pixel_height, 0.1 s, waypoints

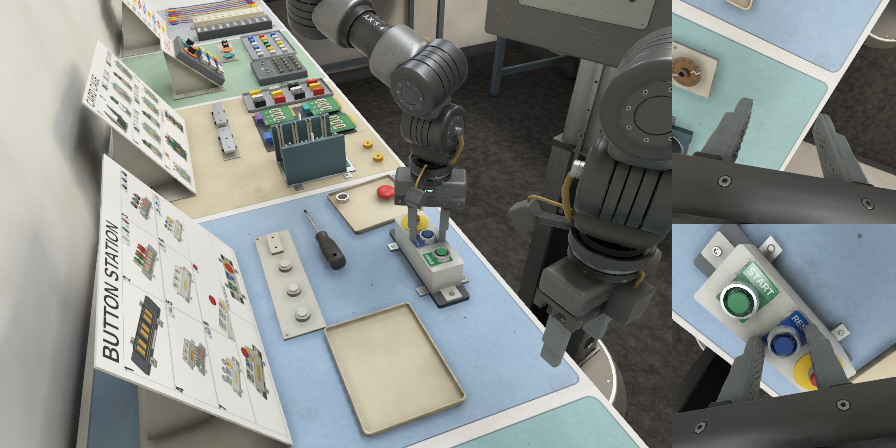R 118 543 640, 0 100 0, -98 0 19, 38. L 227 446 331, 0 100 0, 87 0 49, 56. Base. Camera 617, -5 62 78, 100 8 0

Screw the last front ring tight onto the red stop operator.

R427225089500500500500 L573338171500501500500 B500500500
